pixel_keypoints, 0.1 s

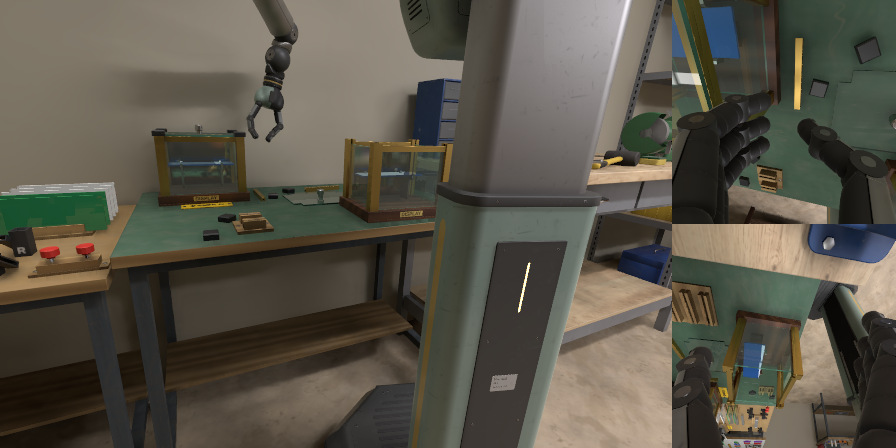R 479 -358 1016, -28 95 11, 61 27 -75, 126, tips 0 -76 145, 23 74 147, 0 74 147, -23 74 147. L -236 -285 1068, -25 95 18, 91 17 37, 24, tips 0 21 145, 23 -20 147, 0 -20 147, -23 -20 147. Base. Camera 1027, 3 -96 -29

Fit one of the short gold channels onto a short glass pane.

R668265500t500500501i500500500m500500500r500500500 L428319511427378511413372508t500500500i500500500m500500500r500500500 B500500500
